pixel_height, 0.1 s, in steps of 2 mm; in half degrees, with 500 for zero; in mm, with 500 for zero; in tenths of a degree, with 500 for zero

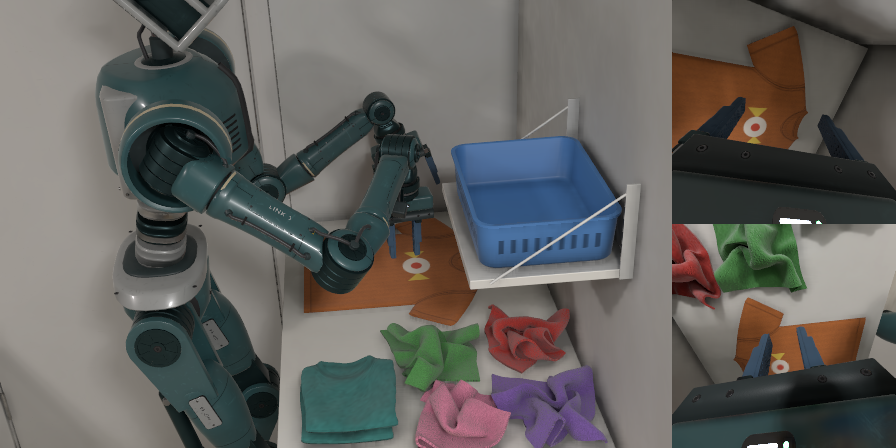R 63 918 1566, 0 100 0, -99 0 -13, 36. L 101 947 1890, 32 95 3, 95 -32 2, 102. Base. Camera 1845, -4 48 88, 100 8 0

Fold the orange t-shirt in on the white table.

R408259447500504500500 L415190441499500507464
